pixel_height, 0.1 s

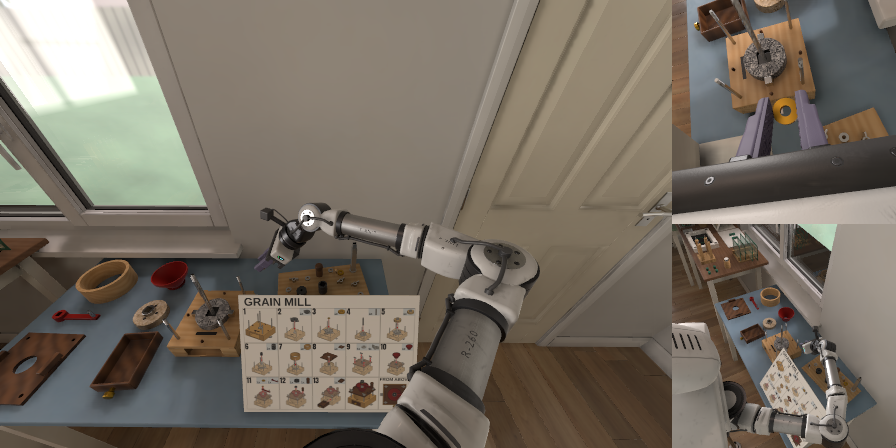R -206 472 454, -71 70 1, 2 0 100, 23. Base. Camera 722, 0 60 80, 100 0 0

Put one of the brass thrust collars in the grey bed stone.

R240261264500500500477 B500500500
